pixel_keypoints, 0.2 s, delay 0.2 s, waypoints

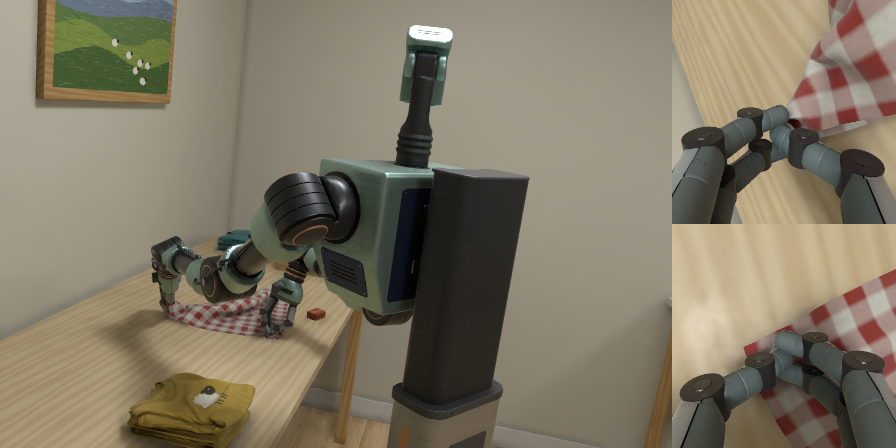R -174 286 1693, -39 92 -4, -85 -35 39, 0, tips 0 -2 142, 12 2 144, -12 1 143. L -463 195 1733, -24 52 82, 29 84 -45, 0, tips 0 -1 141, 12 -5 146, -12 3 142. Base. Camera 646, 12 -97 -19

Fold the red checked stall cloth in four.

R452592500440656498431650500t500489504i500509503m500510504 L333574500333608500332599500t500486491i500517491m500510495 B500500500
